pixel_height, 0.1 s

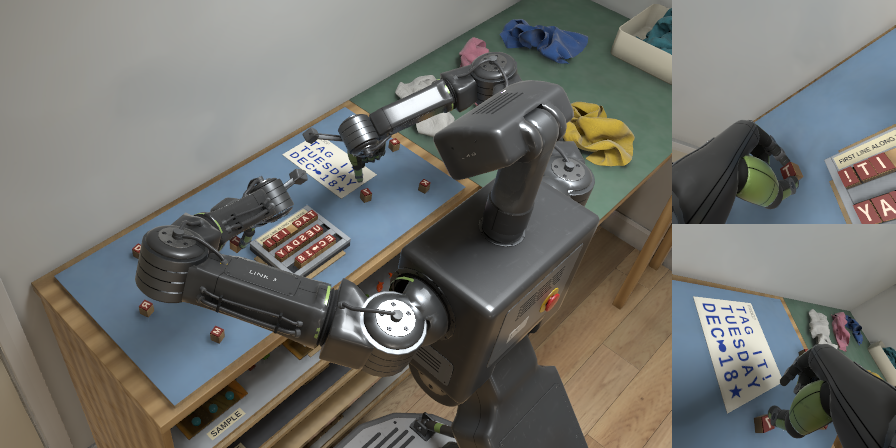R 122 1126 1229, 12 99 1, 15 -3 99, 17, tips 15 24 124, 15 69 125, 6 44 73, -10 40 66, -22 39 59. L -135 1114 994, -1 100 1, 79 1 -62, 6, tips 16 -31 124, 16 -61 125, 6 -45 63, -10 -43 56, -22 -42 51. Base. Camera 1203, 4 73 68, 100 -6 0

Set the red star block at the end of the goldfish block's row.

R374153076501536505499t500500500i500500500m500500501r500500500l500500500 L269227089500505500494t501487496i502513496m500500500r500500500l501501501
